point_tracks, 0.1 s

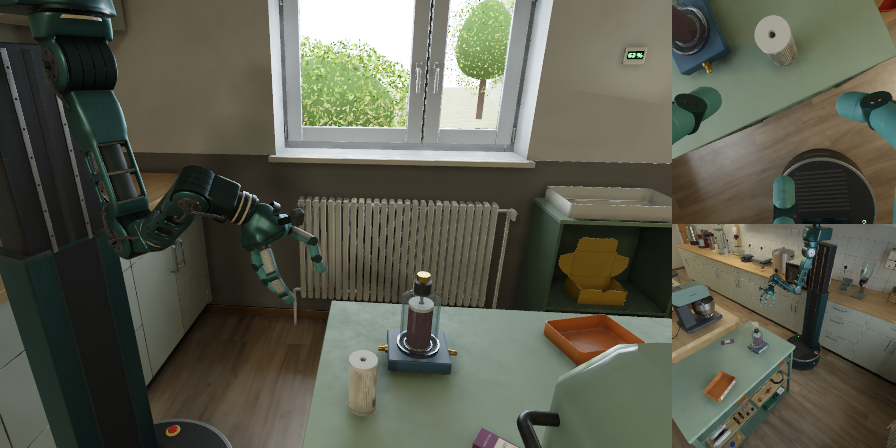R -81 110 766, 42 87 25, -81 49 -33, 90, tips 0 -58 153, 44 25 153, -44 25 153. Base. Camera 640, 0 -94 -35
0: (261.7, 226.0, 0.736)
1: (315.9, 266.4, 0.784)
2: (266.1, 297.7, 0.748)
3: (0.000, -0.058, 0.153)
4: (0.044, 0.025, 0.153)
5: (-0.044, 0.025, 0.153)
base: (0.000, 0.000, 0.000)

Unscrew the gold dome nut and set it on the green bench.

0: (272.4, 205.6, 0.768)
1: (325.4, 244.8, 0.800)
2: (286.1, 271.3, 0.783)
3: (0.000, -0.050, 0.153)
4: (0.034, 0.019, 0.153)
5: (-0.034, 0.019, 0.153)
